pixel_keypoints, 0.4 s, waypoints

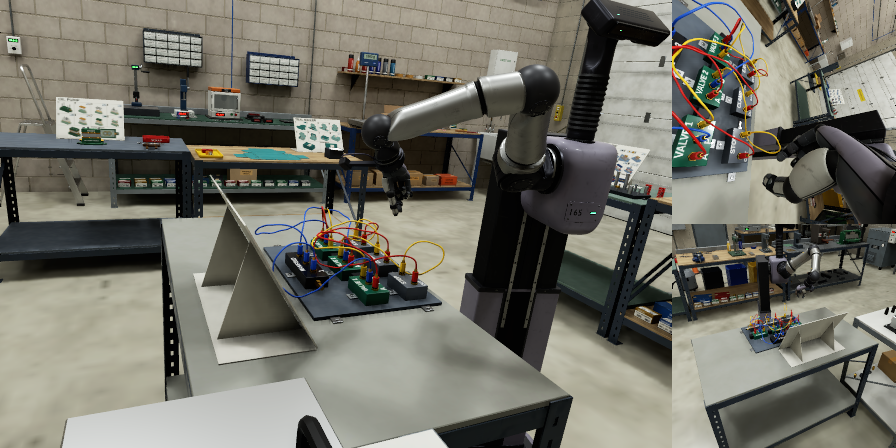R 138 -34 1042, 16 97 19, 38 -24 89, 12, tips 13 22 104, 13 56 105, 5 37 62, -8 34 55. Base. Camera 503, 8 -95 -29

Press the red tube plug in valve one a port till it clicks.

done
